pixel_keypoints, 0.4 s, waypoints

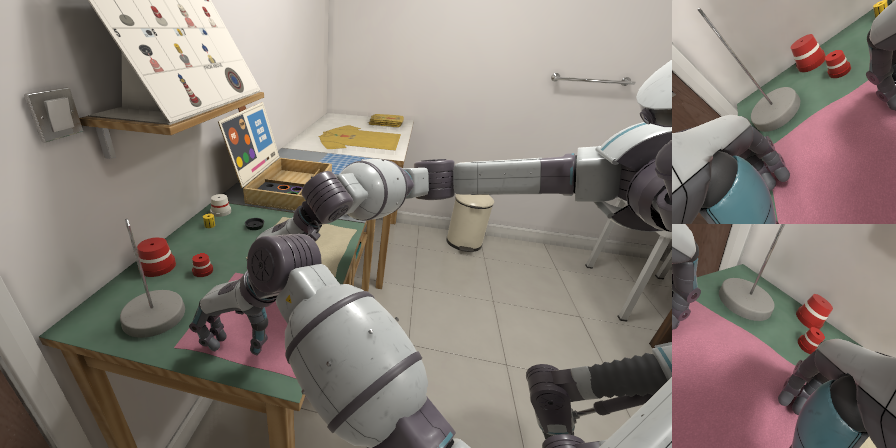R -140 133 844, -2 87 49, -97 -14 20, 56, tips 21 20 153, 30 96 154, 6 96 154. L -188 221 674, -3 87 49, 96 16 -21, 56, tips 21 -19 153, 30 -96 155, 6 -96 154. Base. Camera 1359, 3 -87 -49

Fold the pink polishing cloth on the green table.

R437519500456587500424578501t500500500i500500500m500499499 L393601501420681500381666501t500500500i500500500m500500500
